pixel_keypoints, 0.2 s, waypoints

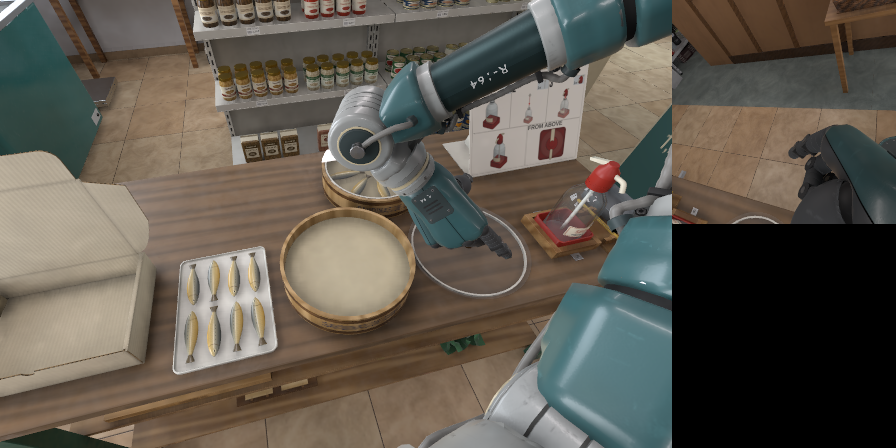R 207 -12 454, 69 3 73, 31 89 -33, 72, tips 15 -12 123, 15 105 124, 6 44 74, -10 40 66, -21 39 60. Base. Camera 1497, 0 -65 -76

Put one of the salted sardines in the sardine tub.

R613497514628493532646583514t500500500i500500501m500500500r500500500l500501499 B500500500
